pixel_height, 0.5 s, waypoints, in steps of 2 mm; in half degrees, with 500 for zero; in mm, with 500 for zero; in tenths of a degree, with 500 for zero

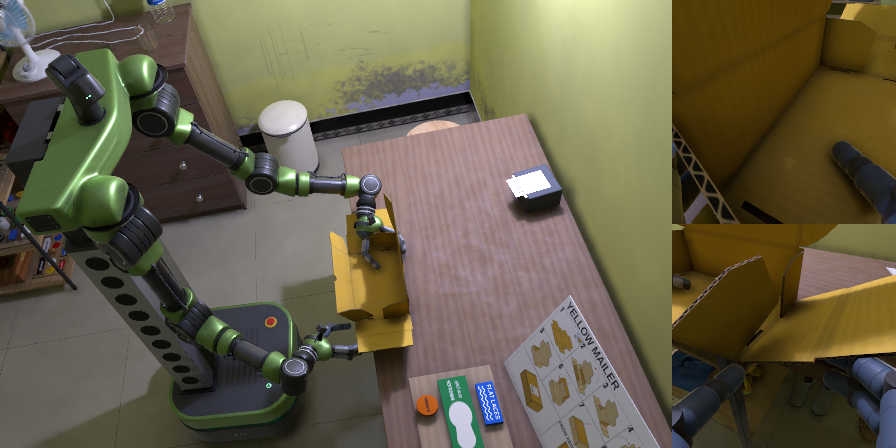R -203 1556 863, 82 37 44, 53 -16 -83, 62, tips 0 -40 146, 12 39 147, -12 39 147. L -87 1561 1131, 48 38 -79, -87 9 -48, 77, tips 0 48 145, 12 -47 147, -12 -46 146. Base. Camera 2339, -12 77 63, 99 16 0

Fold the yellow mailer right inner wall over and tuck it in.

R351327400456484509499t500499500i500501500m500500500 L387259381505499498503t500504500i500503499m500500500 B500500500
